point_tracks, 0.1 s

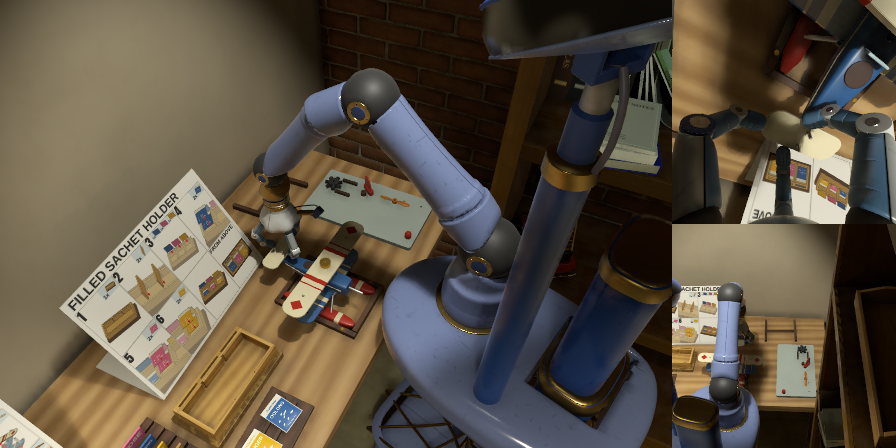R -124 53 1296, 5 67 74, -50 66 -57, 44, tips 0 -29 132, 27 14 132, -27 15 133. Base. Camera 1075, -5 -67 -74
0: (277.7, 210.9, 1.208)
1: (291.3, 236.0, 1.314)
2: (276.7, 253.8, 1.278)
3: (0.000, -0.029, 0.132)
4: (0.027, 0.014, 0.132)
5: (-0.027, 0.015, 0.133)
base: (0.000, 0.000, 0.000)

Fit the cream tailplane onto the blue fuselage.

0: (277.7, 210.8, 1.208)
1: (291.3, 235.8, 1.314)
2: (276.5, 253.8, 1.278)
3: (0.000, -0.030, 0.132)
4: (0.028, 0.014, 0.132)
5: (-0.028, 0.015, 0.133)
